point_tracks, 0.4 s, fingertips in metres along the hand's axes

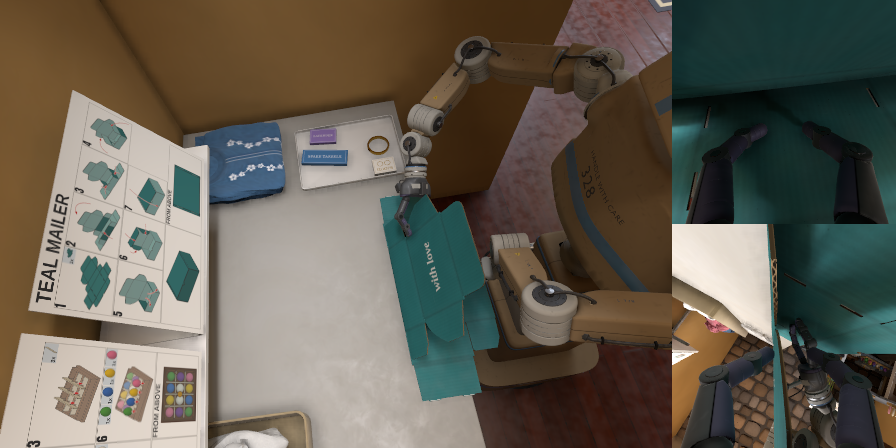R 215 23 1148, 0 100 3, 91 -1 41, 38, tips 0 -19 142, 0 35 147. L 246 176 1155, -67 36 65, -4 -89 45, 40, tips 0 29 146, 0 -27 146. Base. Camera 1942, -9 -45 -89
0: (414.4, 187.1, 1.144)
1: (405.0, 231.5, 1.136)
2: (422.7, 231.1, 1.160)
3 thumb: (0.000, -0.019, 0.142)
4 index: (0.000, 0.035, 0.147)
10: (462.9, 275.2, 1.077)
11: (423.3, 276.9, 1.168)
12: (426.2, 298.0, 1.141)
13 thumb: (0.000, 0.029, 0.146)
14 index: (0.000, -0.027, 0.146)
base: (0.000, 0.000, 0.000)

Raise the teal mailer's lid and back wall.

0: (384.2, 181.6, 1.133)
1: (370.1, 225.9, 1.148)
2: (397.2, 226.5, 1.131)
3 thumb: (0.000, -0.035, 0.146)
4 index: (0.000, 0.036, 0.147)
10: (461.1, 277.0, 1.086)
11: (422.1, 272.6, 1.189)
12: (427.2, 307.3, 1.143)
13 thumb: (0.000, 0.040, 0.147)
14 index: (0.000, -0.055, 0.149)
